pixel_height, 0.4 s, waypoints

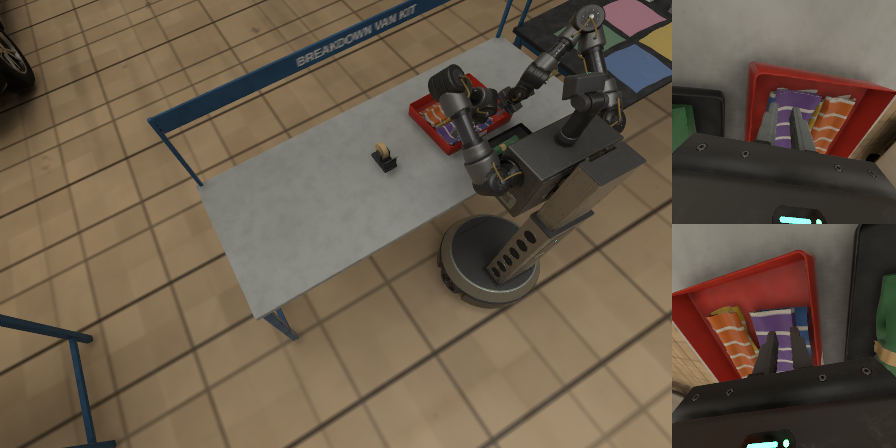R 645 1309 1220, -17 93 31, 47 36 -81, 18. L 431 1310 1095, -18 93 32, -47 -36 81, 18. Base. Camera 1407, -8 89 45, 100 9 0

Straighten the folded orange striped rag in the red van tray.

R497109103 L454133103 B500500500
